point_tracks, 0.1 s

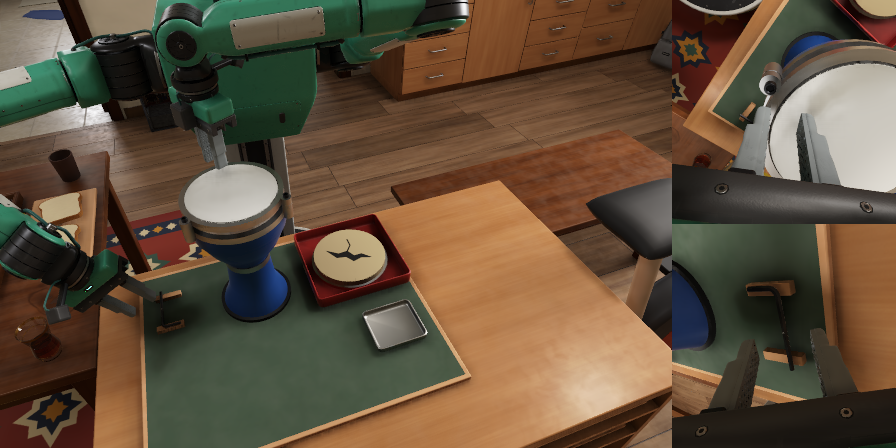R -373 149 868, 52 51 69, -80 58 16, 43. L -210 -115 794, 3 74 67, 73 45 -52, 22. Base. Camera 753, -4 -74 -68
0: (81.4, 273.9, 0.786)
1: (150.3, 292.3, 0.863)
2: (126.2, 310.7, 0.873)
10: (197.5, 91.9, 0.713)
11: (221.1, 161.0, 0.783)
12: (206.7, 151.9, 0.805)
base: (0.000, 0.000, 0.000)

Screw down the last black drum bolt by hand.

0: (81.4, 274.0, 0.786)
1: (150.2, 292.3, 0.863)
2: (126.1, 310.7, 0.873)
10: (203.3, 85.1, 0.730)
11: (227.8, 152.0, 0.803)
12: (210.0, 145.3, 0.821)
